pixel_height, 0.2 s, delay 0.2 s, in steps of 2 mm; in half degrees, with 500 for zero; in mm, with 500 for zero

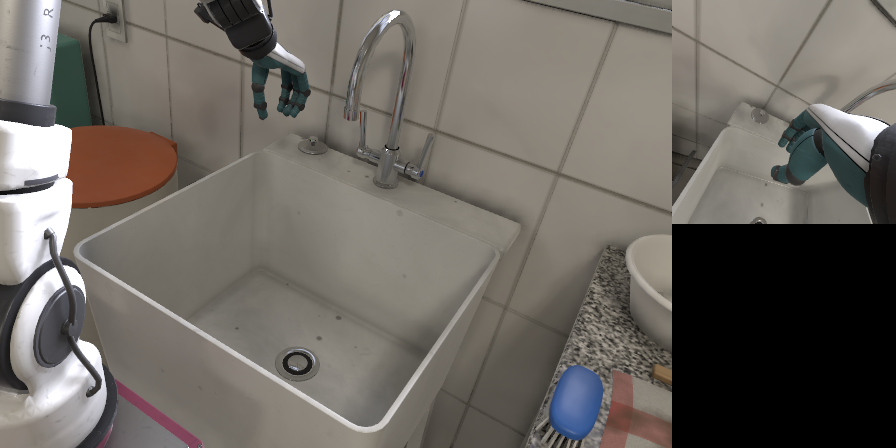R -66 403 936, -2 100 2, 69 0 73, 31, tips 15 24 124, 21 70 126, 4 70 125, -12 71 122. Camera 1427, 6 56 82, 99 -11 0

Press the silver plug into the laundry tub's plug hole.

R291117492504533501500t500500500i500500500m500500500r500500500
